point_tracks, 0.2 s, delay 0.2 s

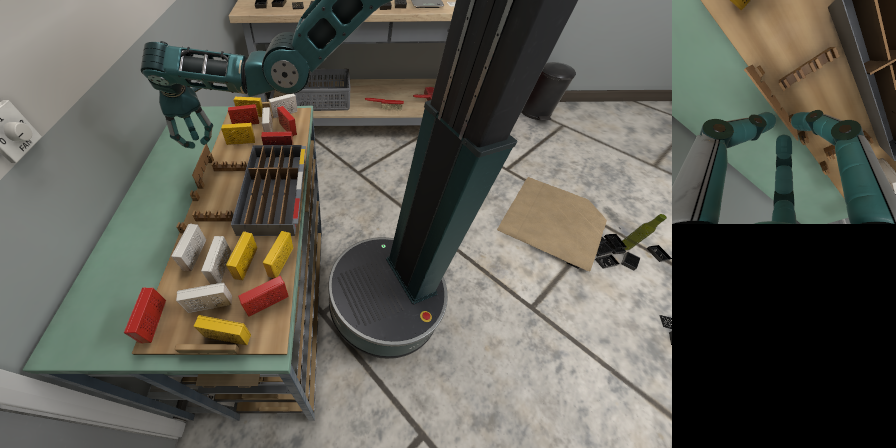R -386 -233 851, 2 62 79, 46 69 -55, 20, tips 0 -19 152, 16 9 152, -16 9 152. Base. Camera 1505, -1 -62 -78
0: (176.9, 98.0, 0.757)
1: (193.7, 134.7, 0.862)
2: (196.8, 142.6, 0.840)
3: (0.000, -0.019, 0.152)
4: (0.016, 0.009, 0.152)
5: (-0.016, 0.009, 0.152)
base: (0.000, 0.000, 0.000)

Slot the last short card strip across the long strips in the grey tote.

0: (170.8, 98.2, 0.760)
1: (187.6, 134.9, 0.866)
2: (191.1, 142.7, 0.844)
